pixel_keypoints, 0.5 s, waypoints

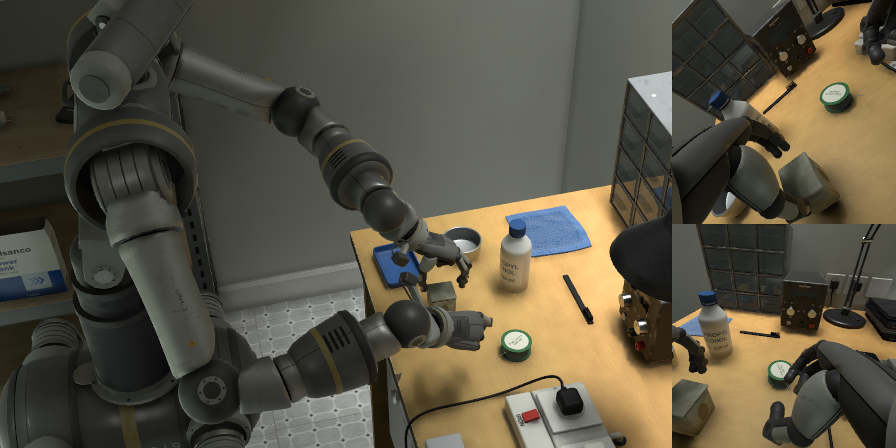R 212 174 1693, 5 22 97, 100 -5 -4, 14, tips 14 21 91, 14 58 92, 5 37 62, -9 33 55, -18 32 50. L 192 107 1806, 7 78 62, -98 17 -10, 54, tips 12 -6 105, 20 -72 106, 6 -72 106, -8 -34 55, -18 -33 50. Camera 1352, -6 -75 -65

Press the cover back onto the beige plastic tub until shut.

R629638500613652500636651500t500500500i500500500m500500500r500500500l500500500 L605510500590591501620583500t500492500i500509500m500511500l501501501
